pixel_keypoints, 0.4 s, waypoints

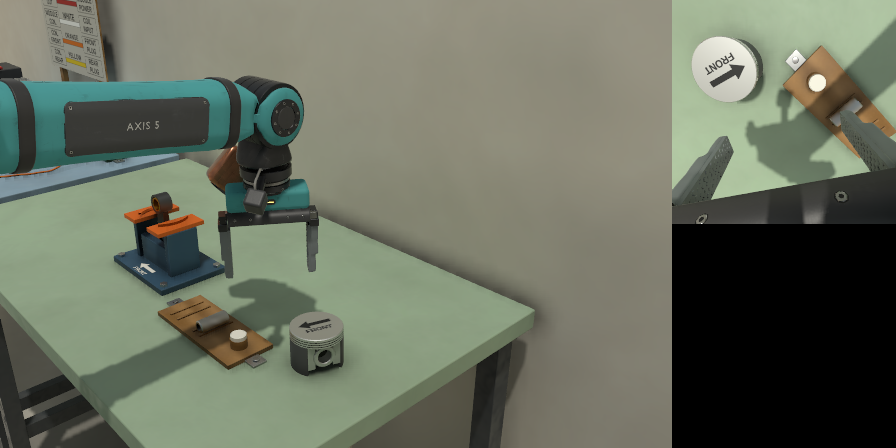R -94 58 972, 0 91 41, -99 7 -15, 106. Camera 571, -1 -92 -40

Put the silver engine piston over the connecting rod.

R480490447523596464438626434
